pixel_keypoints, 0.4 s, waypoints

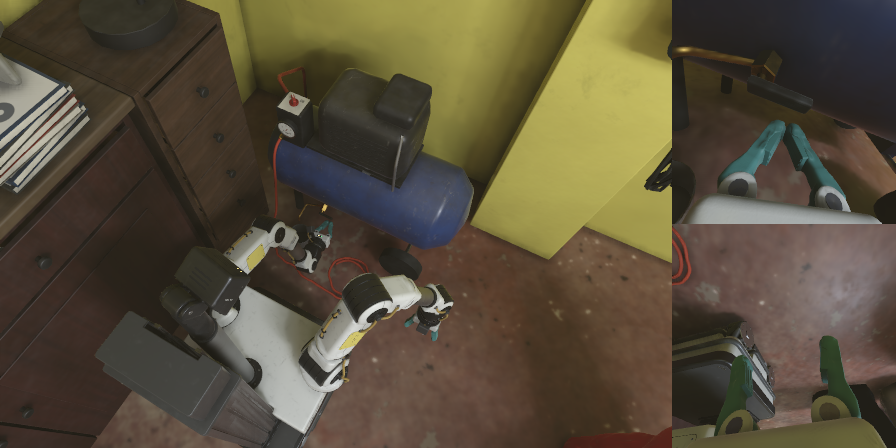R 256 317 1365, -9 60 80, 88 42 -22, 72. L -29 2 1770, 41 -75 52, 91 31 -28, 0. Camera 1722, 0 -48 -88

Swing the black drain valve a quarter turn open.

R594629500 L481526500
